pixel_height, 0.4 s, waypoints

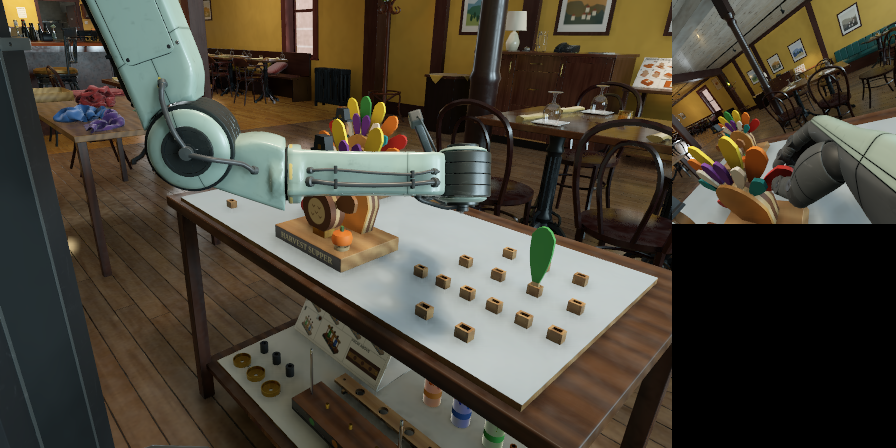R 128 250 825, -56 46 69, 76 -3 64, 6, tips 20 43 148, 31 68 150, 9 67 150, -13 51 68. Base. Camera 420, 0 38 93, 100 -1 0

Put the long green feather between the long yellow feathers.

R457171214488500490518t500492500i500509500m499511499r500498511 B500500500
